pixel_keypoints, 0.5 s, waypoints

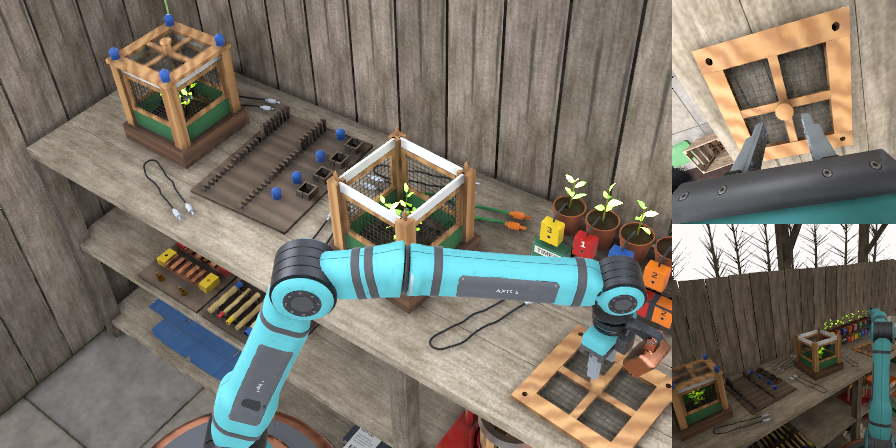R 511 268 1622, 8 72 68, 71 -53 47, 46. Base. Camera 2298, -9 -72 -69

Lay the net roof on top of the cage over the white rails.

R766682531 B500500500
